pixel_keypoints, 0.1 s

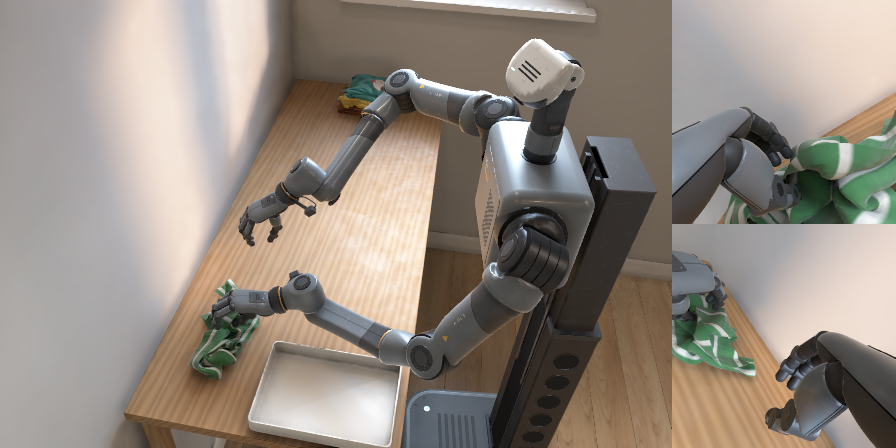R -196 38 1578, -14 73 67, -96 7 -27, 33, tips 17 22 124, 26 72 124, 6 72 124, -15 72 121. L -265 234 1481, -57 65 50, 82 39 42, 32, tips 17 -23 124, 26 -70 125, 6 -71 124, -15 -71 121. Base. Camera 1208, 1 -75 -66

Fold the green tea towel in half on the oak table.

R427469500436519501413521499t500501500i500500500m500500500r500500500 L416597500400644499384636501t500498500i500502500m500502500r500502500 B500500500
